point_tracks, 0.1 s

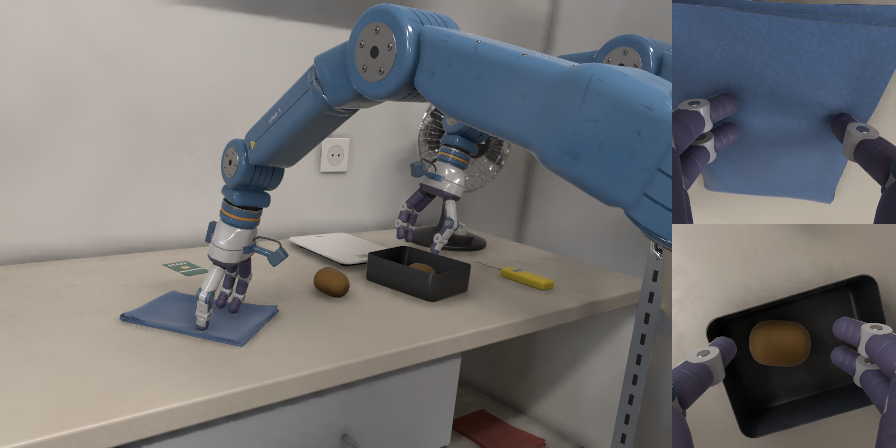R 159 28 1216, -37 93 6, -54 -26 80, 69, tips 0 -44 146, 12 43 146, -12 43 147. L -182 132 988, -27 92 29, -27 21 -94, 66, tips 0 42 145, 12 -41 147, -12 -41 146. Camera 372, 8 -97 -21
0: (443.9, 178.4, 1.210)
1: (435.6, 245.1, 1.181)
2: (404.9, 231.7, 1.252)
3: (0.000, -0.044, 0.146)
4: (0.012, 0.043, 0.146)
5: (-0.012, 0.043, 0.147)
10: (233.5, 237.6, 0.954)
11: (202.3, 319.4, 0.948)
12: (227.6, 300.4, 1.029)
13: (0.000, 0.042, 0.145)
14: (0.012, -0.041, 0.147)
15: (-0.012, -0.041, 0.146)

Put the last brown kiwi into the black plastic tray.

0: (438.1, 175.6, 1.194)
1: (432.8, 244.7, 1.179)
2: (395.2, 227.4, 1.235)
10: (232.2, 240.2, 0.955)
11: (201.1, 322.3, 0.948)
12: (227.1, 302.4, 1.031)
13: (0.000, 0.044, 0.146)
14: (0.012, -0.042, 0.147)
